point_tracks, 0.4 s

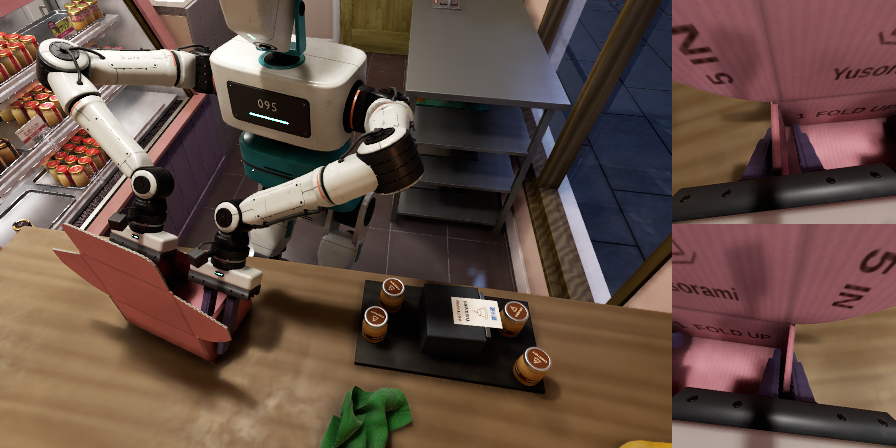R -424 164 841, -26 94 22, -91 -31 27, 12. L -239 232 784, -23 95 21, -93 -27 24, 32. Base. Camera 767, 1 -69 -73
0: (141.5, 248.3, 0.815)
1: (138.8, 304.2, 0.836)
2: (126.9, 298.6, 0.845)
10: (222.8, 285.1, 0.759)
11: (201.3, 337.0, 0.790)
12: (223.9, 346.2, 0.777)
base: (0.000, 0.000, 0.000)

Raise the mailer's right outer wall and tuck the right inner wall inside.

0: (144.0, 252.9, 0.826)
1: (139.2, 306.8, 0.850)
2: (131.8, 303.3, 0.855)
10: (222.7, 285.3, 0.759)
11: (201.2, 337.2, 0.790)
12: (223.9, 346.4, 0.778)
